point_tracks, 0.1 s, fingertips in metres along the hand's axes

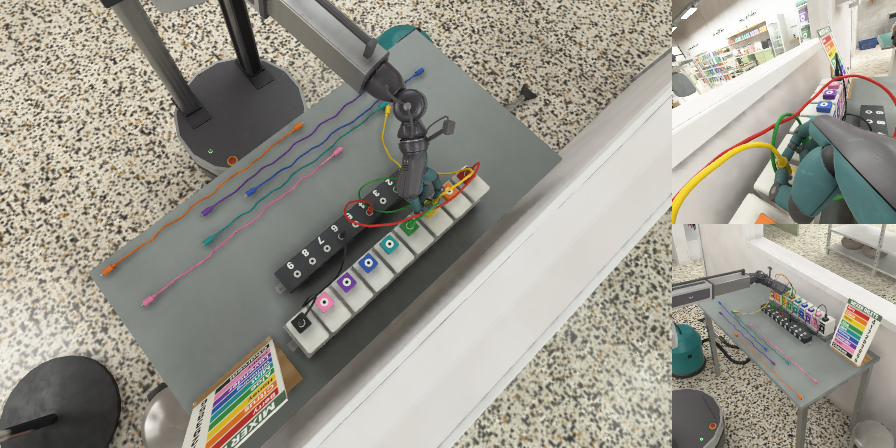R 228 -42 822, 65 59 48, -60 79 -16, 0, tips 18 35 105, 21 59 104, 7 32 70, -8 28 64, -17 31 56. Base. Camera 948, 2 -27 -96
0: (405.1, 170.5, 0.764)
1: (436.3, 201.5, 0.824)
2: (431.5, 208.3, 0.821)
3 thumb: (0.018, 0.035, 0.105)
4 index: (0.021, 0.059, 0.104)
5 middle: (0.007, 0.032, 0.070)
6 ring: (-0.008, 0.028, 0.064)
7 little: (-0.017, 0.031, 0.056)
base: (0.000, 0.000, 0.000)

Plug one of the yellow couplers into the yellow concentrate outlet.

0: (404.3, 171.3, 0.768)
1: (435.8, 201.7, 0.827)
2: (431.0, 208.4, 0.825)
3 thumb: (0.019, 0.043, 0.099)
4 index: (0.021, 0.049, 0.099)
6 ring: (-0.009, 0.029, 0.063)
7 little: (-0.016, 0.031, 0.057)
